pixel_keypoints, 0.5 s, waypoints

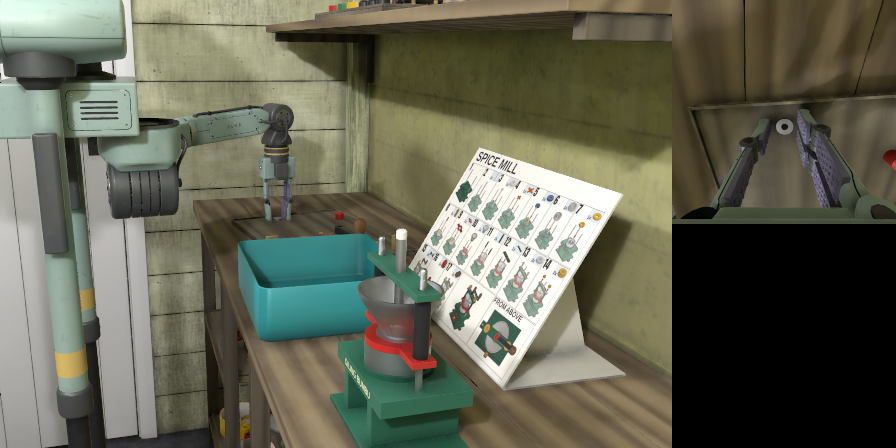R -152 -30 1761, -1 97 25, 93 -9 37, 34. Base. Camera 448, 1 -97 -25

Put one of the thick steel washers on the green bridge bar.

R440414500435484503447482498 B500500500
